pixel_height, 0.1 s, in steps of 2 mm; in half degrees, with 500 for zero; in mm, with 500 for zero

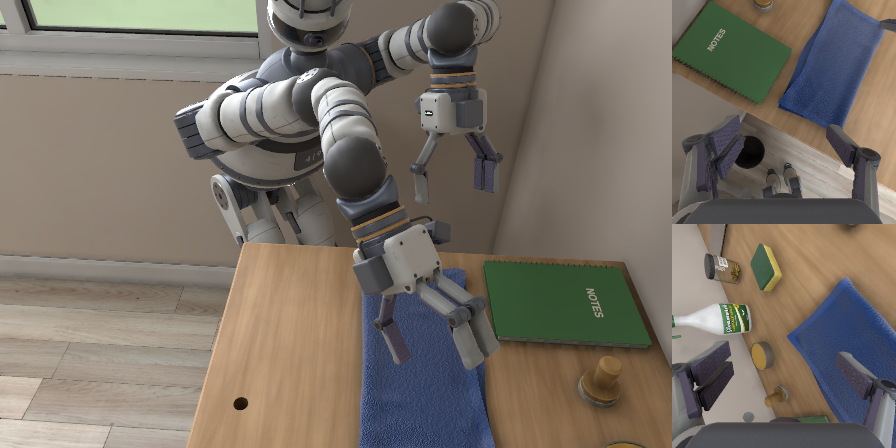R 116 525 378, 41 69 -59, -50 71 49, 120. L 179 524 678, 8 91 -41, -90 -11 -42, 103. Camera 1529, 0 66 76, 100 0 0

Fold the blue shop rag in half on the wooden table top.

R439359502500500500500 L454191502500500500515
